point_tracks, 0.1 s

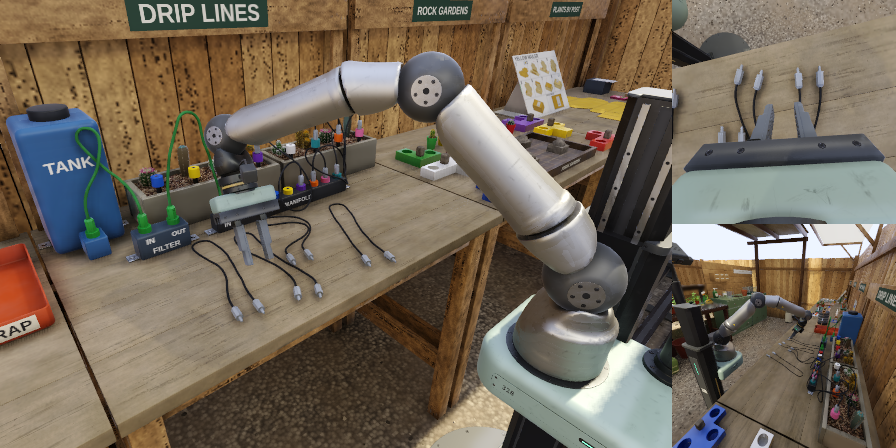R -143 58 771, 24 97 9, -84 25 -48, 29. Camera 495, 2 -88 -48
0: (240.4, 191.2, 0.761)
1: (269.3, 250.9, 0.783)
2: (244.8, 258.5, 0.760)

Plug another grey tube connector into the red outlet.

0: (229.7, 201.1, 0.747)
1: (260.4, 261.8, 0.763)
2: (235.0, 269.8, 0.740)
